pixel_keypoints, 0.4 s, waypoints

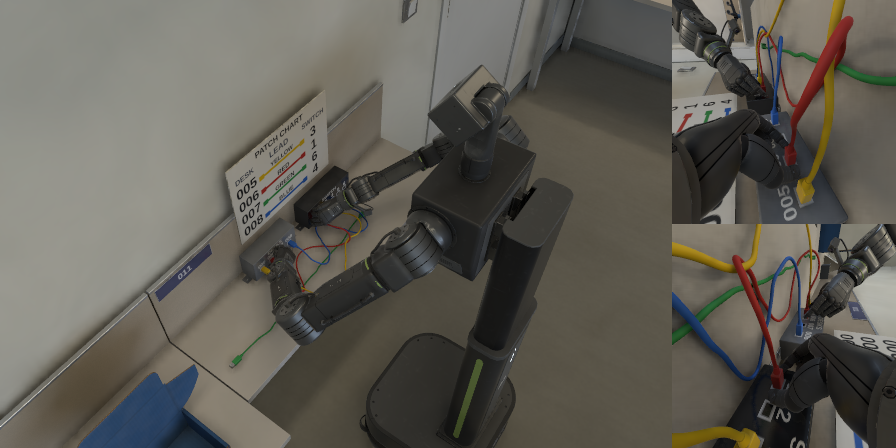R -62 -19 1992, -57 9 82, -61 62 -49, 14, tips 12 20 104, 14 58 105, 6 36 58, -8 35 50, -19 34 45. L -185 114 1883, -59 9 80, -58 64 -50, 15, tips 13 -21 104, 13 -60 105, 5 -37 56, -9 -35 50, -18 -34 47. Base. Camera 1554, -2 -64 -77

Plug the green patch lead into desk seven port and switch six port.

R502483496485483498476495495t500499500i499501500m500501504r500499503l501499503 L461551495435561493445546496t500501501i500501500m500500506r500500505l500500501 B500500500
